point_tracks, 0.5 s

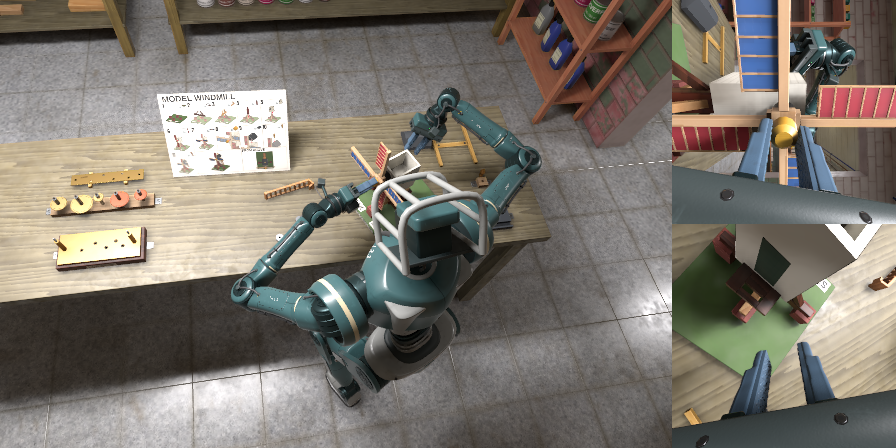R 257 -253 1584, -43 62 66, -90 -27 -33, 28. L 110 -124 1460, 83 -47 30, 19 -27 -94, 24. Base. Camera 1472, 7 -46 -88
0: (431.4, 120.7, 1.505)
1: (417.4, 150.2, 1.592)
2: (405.3, 145.5, 1.576)
10: (338.6, 200.6, 1.425)
11: (372.5, 180.3, 1.439)
12: (368.8, 185.3, 1.481)
base: (0.000, 0.000, 0.000)

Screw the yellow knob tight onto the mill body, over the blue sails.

0: (431.4, 120.8, 1.505)
1: (417.4, 150.3, 1.592)
2: (405.3, 145.6, 1.576)
10: (338.6, 200.4, 1.424)
11: (373.5, 179.0, 1.429)
12: (367.8, 186.5, 1.491)
